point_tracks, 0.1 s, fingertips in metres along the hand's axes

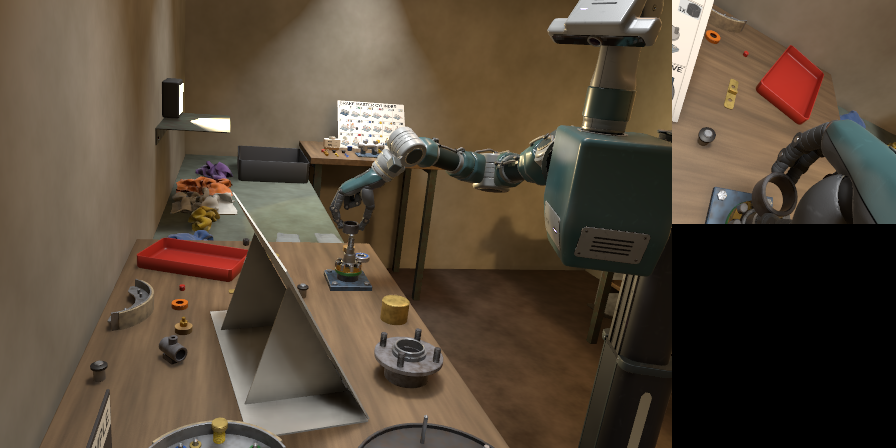R 37 -1 1340, -10 95 29, -98 -14 12, 33, tips 15 24 124, 24 71 125, 7 71 125, -10 43 56, -22 42 51. Base. Camera 555, 8 -95 -29
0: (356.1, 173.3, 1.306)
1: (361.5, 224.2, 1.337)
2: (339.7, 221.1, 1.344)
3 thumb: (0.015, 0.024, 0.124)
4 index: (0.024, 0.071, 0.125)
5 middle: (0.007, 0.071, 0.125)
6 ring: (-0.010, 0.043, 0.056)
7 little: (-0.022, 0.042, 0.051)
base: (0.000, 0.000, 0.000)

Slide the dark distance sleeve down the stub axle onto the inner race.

0: (358.0, 170.0, 1.332)
1: (360.2, 219.5, 1.365)
2: (344.9, 217.4, 1.370)
3 thumb: (0.017, 0.037, 0.121)
4 index: (0.023, 0.064, 0.124)
5 middle: (0.006, 0.065, 0.123)
6 ring: (-0.011, 0.044, 0.055)
7 little: (-0.021, 0.041, 0.052)
